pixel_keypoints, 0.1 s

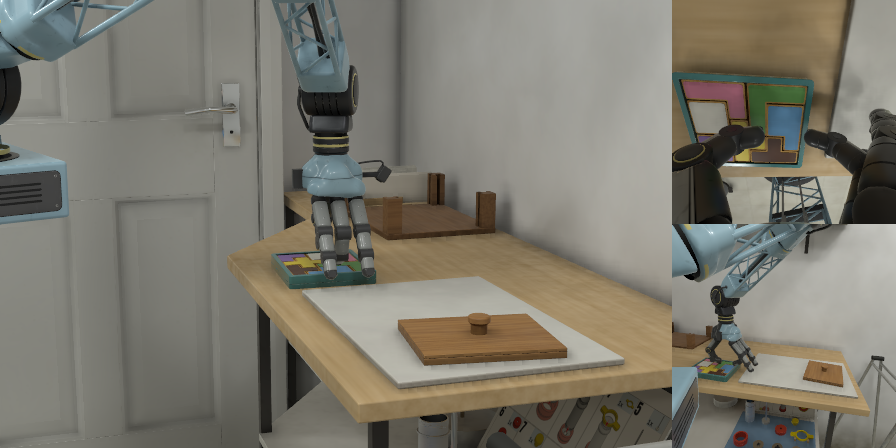R -6 57 1766, 1 98 18, 24 17 -96, 48, tips 0 -36 158, 30 114 166, 0 35 160, -30 115 165. Camera 438, -1 -98 -19

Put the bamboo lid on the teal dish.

R499413482499516482507526484t500500500i500506495m500499500r500506495
